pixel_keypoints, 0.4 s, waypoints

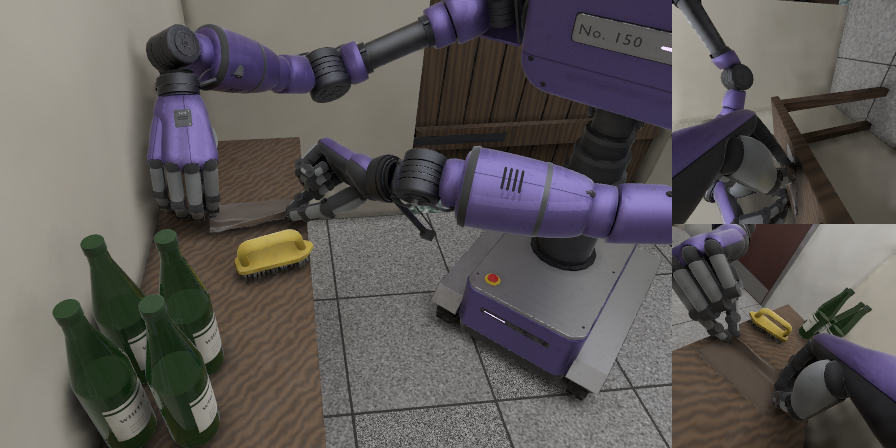R -289 -42 1127, -4 79 61, 25 60 -76, 1, tips 27 71 215, 37 97 218, 7 99 218, -22 103 213, -49 106 191. L -91 -33 1130, -83 46 32, 8 67 -74, 0, tips 27 -69 217, 29 -95 219, 12 -79 109, -18 -75 98, -39 -73 89. Camera 748, 0 -75 -66

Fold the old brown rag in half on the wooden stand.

R365404497369466503371481492t499488503i500507502m500505500r500502500l500503500 L503439500t500493498i500505498m500500500r500500500l501500500
